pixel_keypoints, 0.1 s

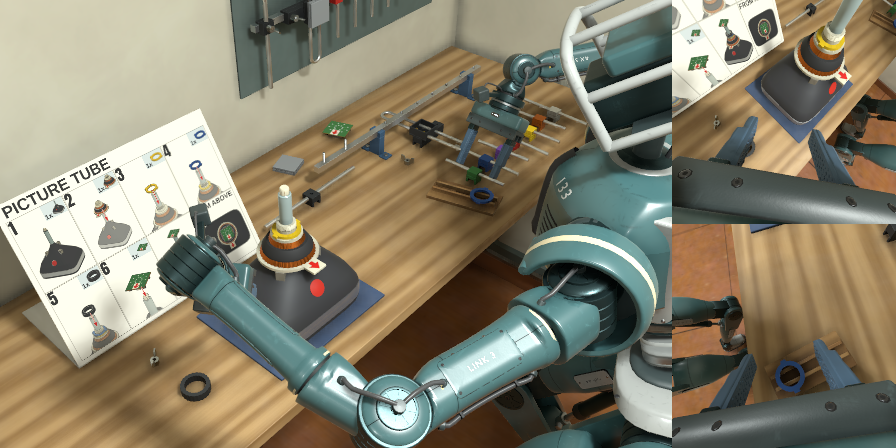R 291 -120 1560, -38 90 19, -73 -42 53, 70. L -161 99 1130, 9 23 97, 99 9 -11, 62. Base. Camera 1759, -1 -78 -63

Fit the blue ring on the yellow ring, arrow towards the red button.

R672325516669418517631395514 L371578500 B500500500
